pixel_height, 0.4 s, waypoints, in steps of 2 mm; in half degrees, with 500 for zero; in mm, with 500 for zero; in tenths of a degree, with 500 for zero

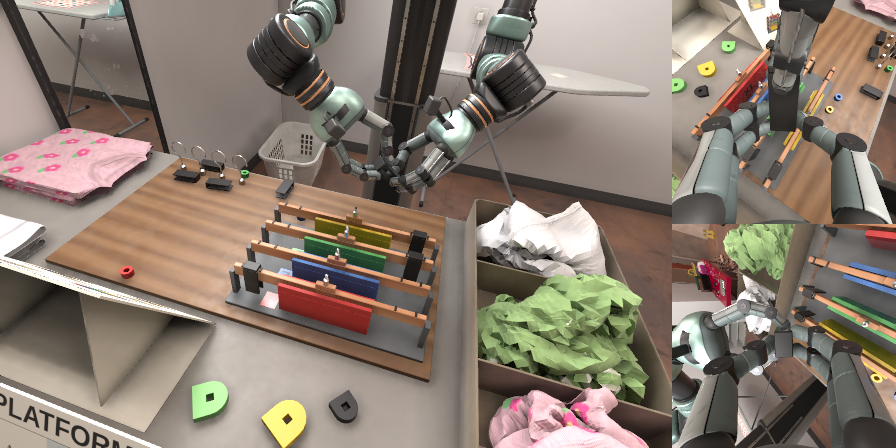R 94 305 526, 71 70 -6, -71 70 -11, 13, tips 0 -15 145, 12 15 147, -12 14 146. L 132 335 536, -69 71 -16, -22 0 97, 17, tips 0 17 145, 12 -18 146, -12 -16 146. Base. Camera 1397, 4 64 76, 100 -6 0

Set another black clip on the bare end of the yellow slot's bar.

R379163546500500500487t500522489i500481492m500483492 L396176531500500500508t500504501i500495500m500495500 B500500500
